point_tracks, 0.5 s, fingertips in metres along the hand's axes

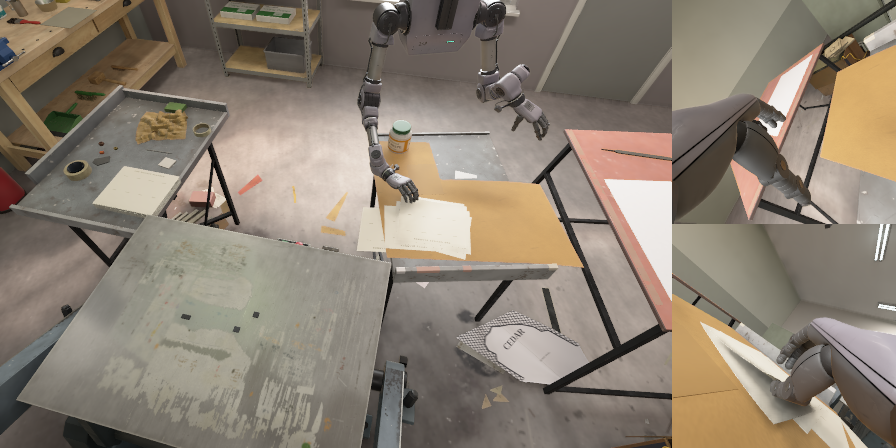R 338 -111 1592, 47 87 14, 40 -6 -92, 26, tips 15 26 124, 22 67 125, 5 68 125, -13 68 122, -33 68 109. L 806 -386 1516, 33 57 76, -68 -42 61, 96, tips 15 12 123, 26 -105 124, 5 -106 125, -16 -106 122, -40 -102 103. Base. Camera 1972, 0 -61 -80
0: (399.4, 173.7, 1.575)
1: (408.3, 198.5, 1.613)
2: (414.5, 197.3, 1.571)
3 thumb: (0.015, 0.026, 0.124)
4 index: (0.022, 0.067, 0.125)
5 middle: (0.005, 0.068, 0.125)
6 ring: (-0.013, 0.068, 0.122)
7 little: (-0.033, 0.068, 0.109)
10: (528.5, 108.5, 1.425)
11: (512.8, 128.0, 1.551)
12: (540.3, 135.2, 1.481)
13 thumb: (0.015, 0.012, 0.123)
14 index: (0.026, -0.105, 0.124)
15 middle: (0.005, -0.106, 0.125)
16 ring: (-0.016, -0.106, 0.122)
17 little: (-0.040, -0.102, 0.103)
base: (0.000, 0.000, 0.000)

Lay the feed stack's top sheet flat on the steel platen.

0: (395.1, 167.5, 1.577)
1: (401.6, 192.5, 1.633)
2: (411.1, 191.1, 1.570)
3 thumb: (0.015, 0.013, 0.124)
4 index: (0.024, 0.080, 0.125)
5 middle: (0.005, 0.081, 0.125)
6 ring: (-0.014, 0.081, 0.122)
7 little: (-0.035, 0.081, 0.109)
10: (528.5, 108.4, 1.425)
11: (512.8, 127.9, 1.551)
12: (540.3, 135.1, 1.481)
